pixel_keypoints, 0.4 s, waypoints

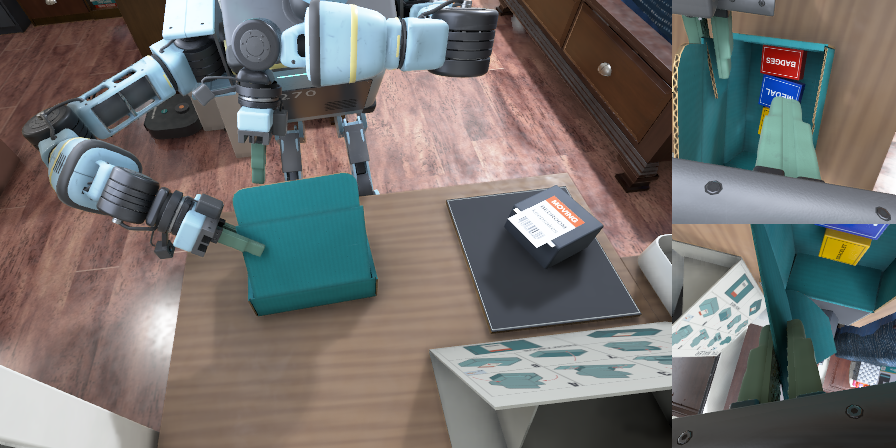R -133 37 669, 87 39 30, -12 -43 89, 7. L -133 -83 687, -10 87 48, -2 -48 88, 0. Base. Camera 708, -7 -60 -80

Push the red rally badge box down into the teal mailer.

R350490500420537504421527496 L421381608431473585428480579 B500500500
